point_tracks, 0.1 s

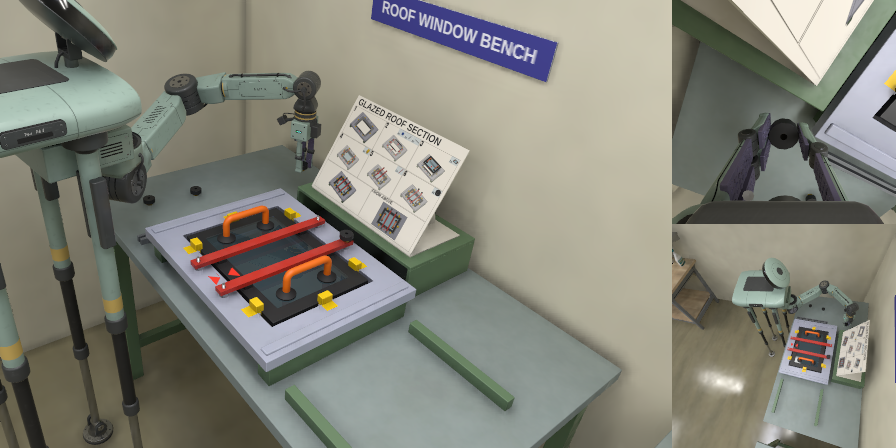R -102 -183 1771, -9 84 53, -37 47 -80, 33. Base. Camera 953, 8 -84 -53
0: (303.6, 126.0, 1.707)
1: (304.9, 159.4, 1.792)
2: (297.6, 166.2, 1.749)
base: (0.000, 0.000, 0.000)

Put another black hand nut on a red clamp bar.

0: (306.0, 115.0, 1.664)
1: (305.6, 150.0, 1.747)
2: (301.6, 156.3, 1.709)
